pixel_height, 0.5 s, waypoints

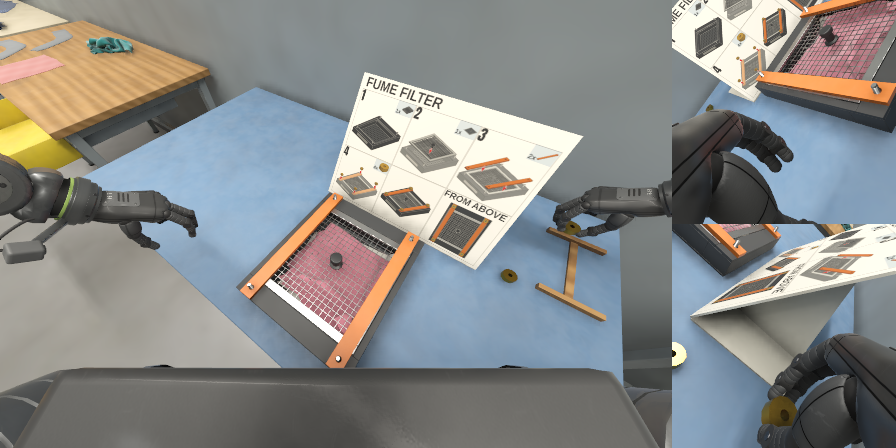R 473 373 250, 1 100 1, -80 0 61, 20, tips 13 23 104, 20 53 105, 6 58 105, -8 36 47, -18 35 42. L -300 351 216, 0 100 0, -86 0 -50, 49, tips 13 -8 105, 20 -70 105, 5 -70 105, -8 -34 55, -18 -33 50. Base. Head 0 55. Camera 484, 0 82 57, 100 0 0

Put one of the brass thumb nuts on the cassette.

R525242133498464501485t501514496i499496499m499490496r500499500l501499501 L171236133500500500500t500500500i500500500m500500500r500500500l500500500 B500500500
